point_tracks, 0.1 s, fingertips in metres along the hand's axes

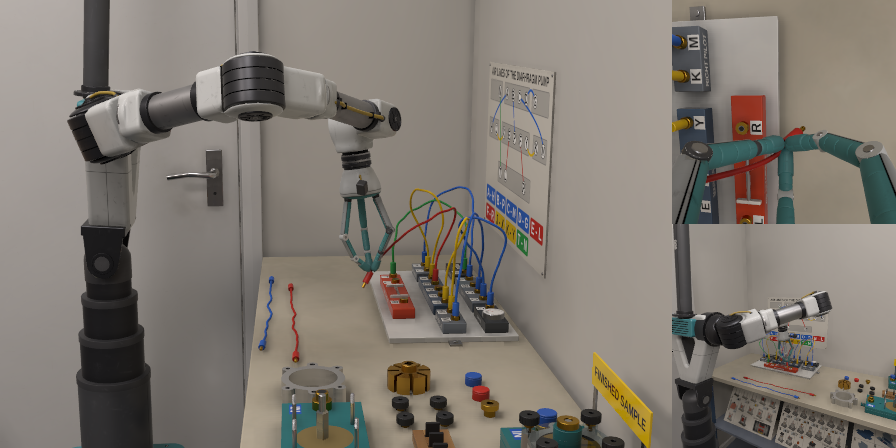R 71 86 1824, 14 98 14, -88 6 48, 1, tips 0 -6 200, 7 4 198, -5 5 200. Base. Camera 583, 0 -98 -21
0: (361.9, 207.3, 1.808)
1: (374.6, 264.8, 1.819)
2: (365.2, 265.2, 1.829)
3 thumb: (0.000, -0.006, 0.200)
4 index: (0.007, 0.004, 0.198)
5 middle: (-0.005, 0.005, 0.200)
base: (0.000, 0.000, 0.000)

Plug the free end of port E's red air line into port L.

0: (350.0, 194.7, 1.844)
1: (376.6, 244.3, 1.872)
2: (368.8, 245.8, 1.883)
3 thumb: (0.000, 0.001, 0.197)
4 index: (0.004, 0.002, 0.197)
5 middle: (0.006, -0.003, 0.196)
